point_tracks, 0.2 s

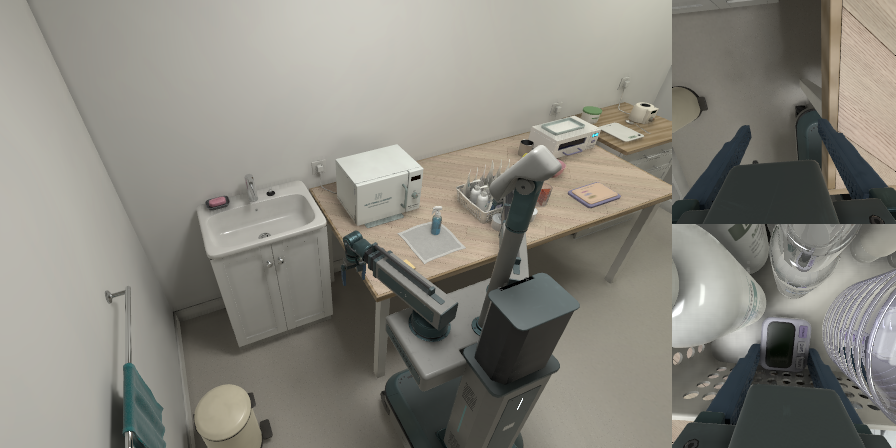R 827 -48 2130, -2 67 74, 93 -27 26, 54. L 80 249 1825, 4 77 64, 93 -27 26, 80. Camera 2139, -4 -77 -64
0: (501.4, 197.2, 2.041)
1: (488.2, 215.7, 2.120)
2: (499.9, 212.0, 2.139)
10: (352.6, 259.7, 1.749)
11: (363.2, 275.5, 1.838)
12: (342.6, 282.3, 1.812)

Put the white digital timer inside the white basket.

0: (501.4, 197.1, 2.041)
1: (486.9, 216.0, 2.118)
2: (501.1, 211.6, 2.142)
10: (352.6, 259.8, 1.749)
11: (363.2, 275.5, 1.838)
12: (342.6, 282.3, 1.812)
